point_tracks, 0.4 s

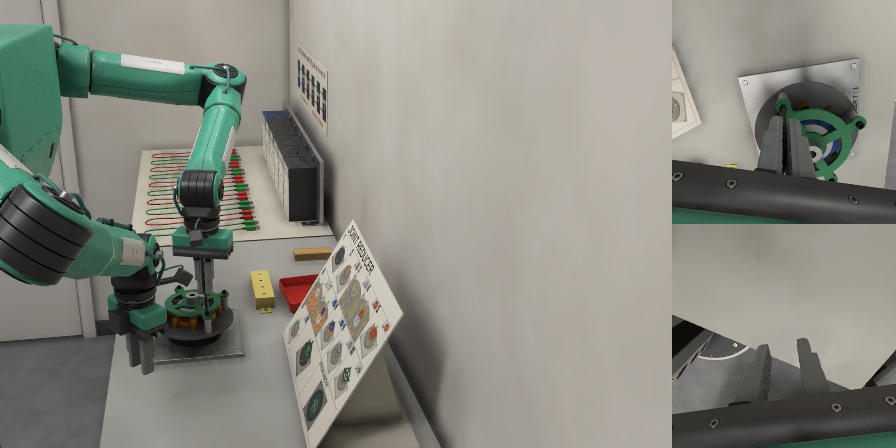R -342 244 1340, -2 93 37, 74 27 -62, 26. L -264 127 1542, -2 93 37, -99 -7 12, 5. Base. Camera 843, 1 -93 -37
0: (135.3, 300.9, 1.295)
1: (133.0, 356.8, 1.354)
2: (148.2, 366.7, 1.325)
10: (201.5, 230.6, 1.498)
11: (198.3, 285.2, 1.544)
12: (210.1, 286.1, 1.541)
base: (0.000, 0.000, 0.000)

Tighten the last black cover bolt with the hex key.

10: (202.5, 230.1, 1.500)
11: (201.5, 286.7, 1.537)
12: (209.4, 283.5, 1.551)
